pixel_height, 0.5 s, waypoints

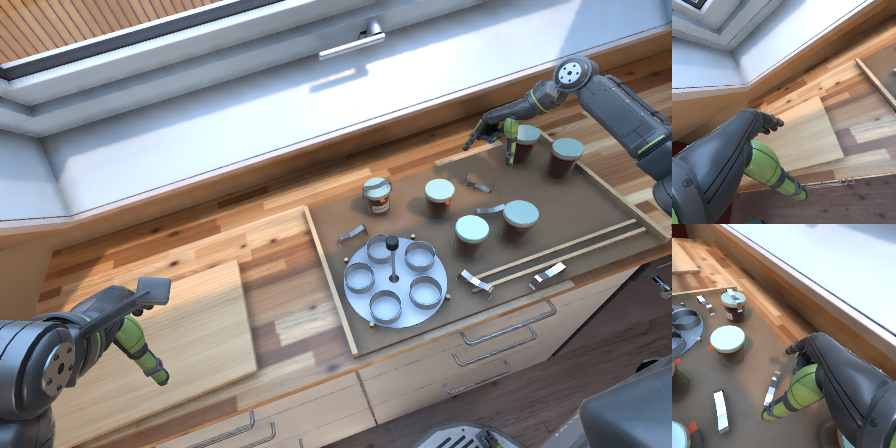R 276 590 654, -25 92 -30, -76 0 64, 65, tips 15 -7 124, 15 101 125, 7 44 74, -10 40 66, -22 39 60. L -319 414 171, 0 100 0, 53 0 -85, 96, tips 15 12 123, 21 -106 124, 4 -106 125, -13 -107 122, -28 -104 102. Base. Camera 720, -12 77 63, 99 16 0

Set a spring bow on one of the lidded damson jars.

R478181030492493506499t500500500i500500500m500500500r500500500l500500500 L150337306t500500500 B500500500
